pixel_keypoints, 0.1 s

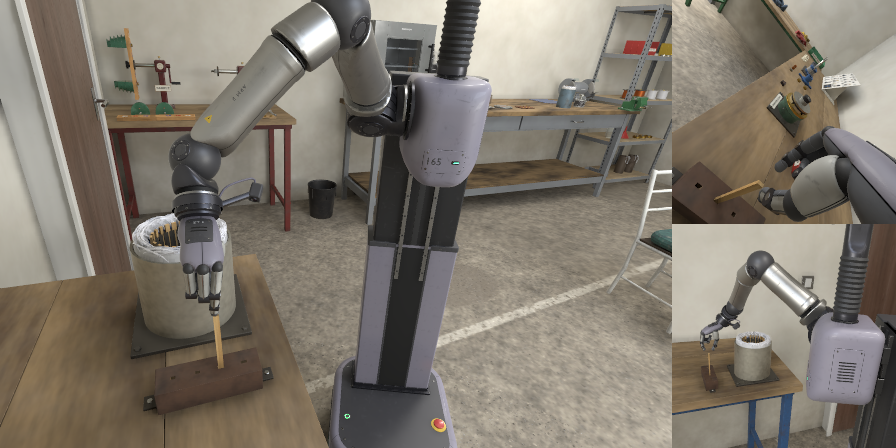R -167 105 528, -4 92 38, 28 38 -88, 12, tips 12 22 104, 13 56 106, 6 37 62, -8 34 55. Base. Camera 498, 6 -90 -43

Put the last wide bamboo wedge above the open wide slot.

R371502509378613503378630511t500504500i500495500m500500499r500500500 B500500500
